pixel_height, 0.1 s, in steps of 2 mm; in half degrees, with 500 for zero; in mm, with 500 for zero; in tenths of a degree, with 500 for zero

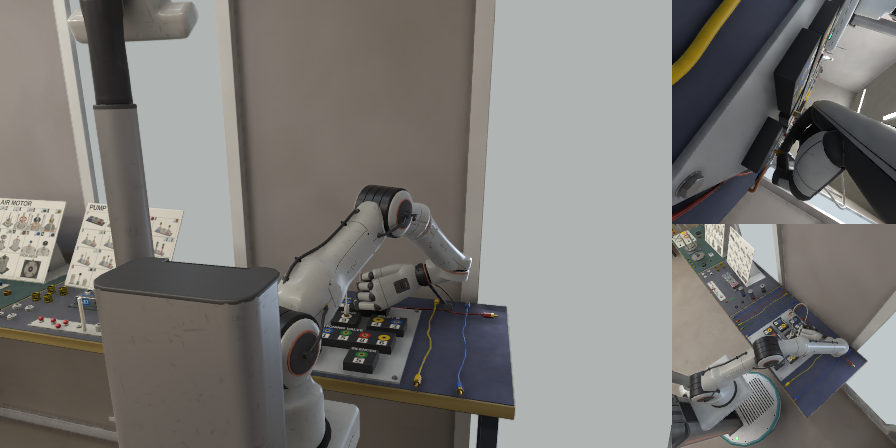R 61 578 1331, -62 34 70, -72 11 -69, 0, tips 25 52 155, 26 78 157, 9 63 90, -15 61 80, -31 59 73. Base. Camera 1477, -1 26 97, 100 2 0

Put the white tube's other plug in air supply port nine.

R360298446500500500500t505534478i508468477m500501499r500500500l501500500 B500500500
